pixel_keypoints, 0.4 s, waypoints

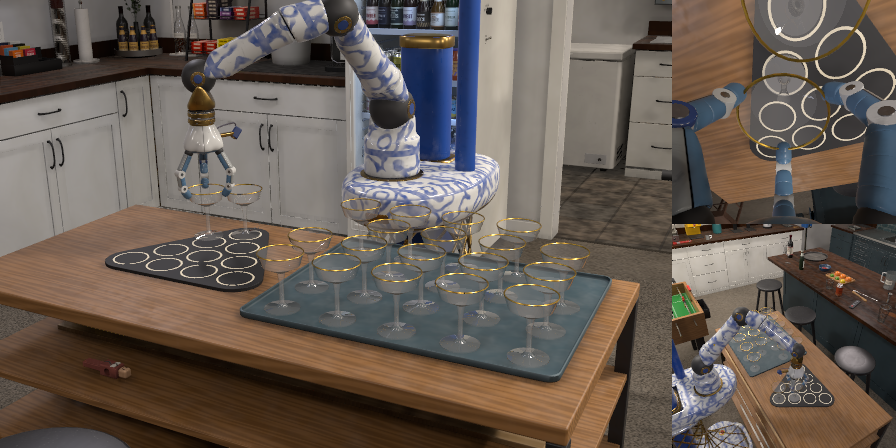R -292 -79 1872, 1 95 32, 20 31 -93, 78, tips 0 -47 146, 41 23 146, -41 23 146. Base. Camera 633, -2 -95 -31

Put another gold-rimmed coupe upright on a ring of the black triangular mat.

R367375502369445498371460505t500509499i486493498m514493497 B500500500
